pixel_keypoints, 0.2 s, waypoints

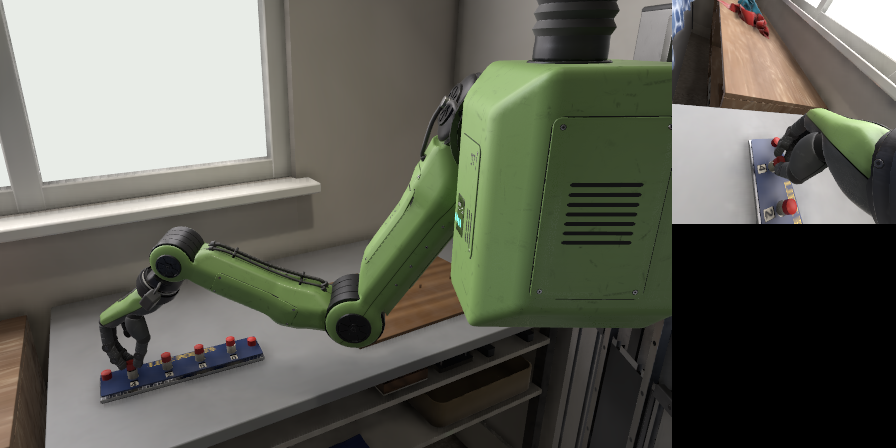R -343 227 820, 1 94 34, -97 -6 21, 6, tips 15 36 124, 25 58 125, 7 57 125, -10 43 56. Base. Camera 538, -1 -94 -34

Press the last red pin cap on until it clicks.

R285612503302707504291705503t503523491i496487495m499489495r500500500 B500500500
